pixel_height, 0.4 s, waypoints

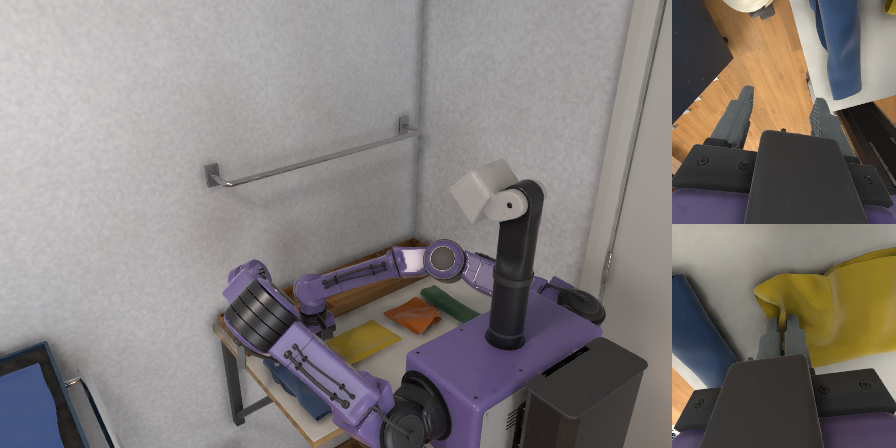R -77 982 1181, 4 100 2, 82 -5 57, 8. L -198 849 1011, 1 100 0, 100 -1 9, 64. Base. Camera 1001, -1 45 89, 100 3 0

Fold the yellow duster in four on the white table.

R318350033499500502496 L259359152
